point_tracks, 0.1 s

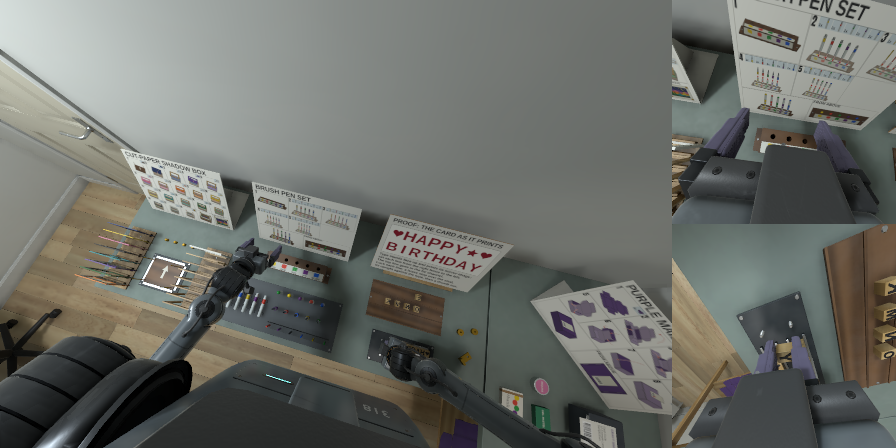R 191 462 833, 0 31 95, 42 -86 29, 23. L -250 79 792, 18 -38 91, 96 25 -8, 94. Base. Camera 1005, 0 -31 -95
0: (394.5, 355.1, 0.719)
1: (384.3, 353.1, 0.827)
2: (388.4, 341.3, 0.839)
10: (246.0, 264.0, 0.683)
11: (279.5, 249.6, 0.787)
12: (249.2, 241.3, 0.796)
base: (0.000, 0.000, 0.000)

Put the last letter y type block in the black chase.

0: (398.1, 366.3, 0.713)
1: (388.4, 361.8, 0.821)
2: (390.5, 351.7, 0.832)
10: (245.9, 264.0, 0.683)
11: (279.4, 249.5, 0.787)
12: (249.1, 241.2, 0.796)
